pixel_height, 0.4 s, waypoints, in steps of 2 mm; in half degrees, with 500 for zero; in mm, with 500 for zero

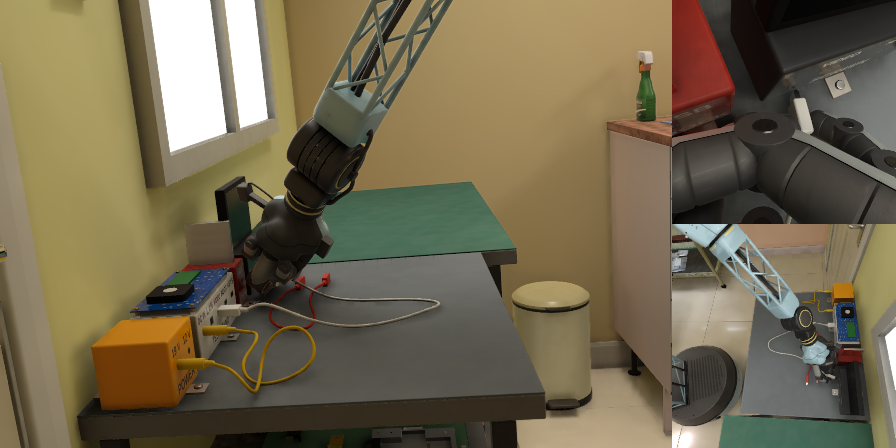R -140 308 1110, -42 76 50, 51 -25 82, 4, tips 0 0 163, 30 -53 59, 0 28 178, -30 -54 58. Camera 1126, -2 20 98, 100 10 0

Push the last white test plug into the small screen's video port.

R272272416498502500496t500510493i500501498m500485496r500501498
